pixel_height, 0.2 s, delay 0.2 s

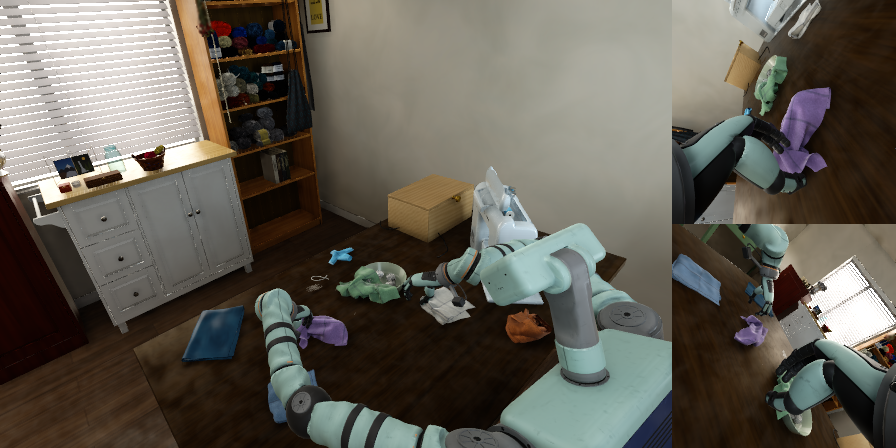R 164 679 804, -16 96 23, -88 -24 42, 23, tips 12 21 104, 18 57 105, 4 57 105. L -169 775 813, -17 98 13, -60 0 -80, 40, tips 13 -13 104, 18 -65 105, 3 -65 105. Base. Camera 845, -4 47 88, 100 8 0

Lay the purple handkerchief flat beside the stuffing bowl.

R415298167500500500501t500500500i500500500 L303332047501518502501t500500500i500500500m500500500 B500500500
